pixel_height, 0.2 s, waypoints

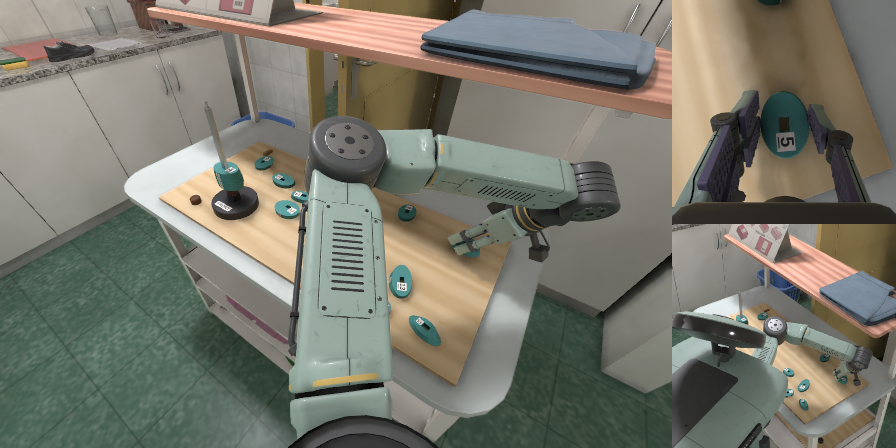R 290 479 457, -31 85 43, 81 0 59, 45. Base. Head 13 44. Camera 537, 0 69 72, 100 0 0

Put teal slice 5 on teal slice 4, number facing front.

R454224091502498500495 B500500500
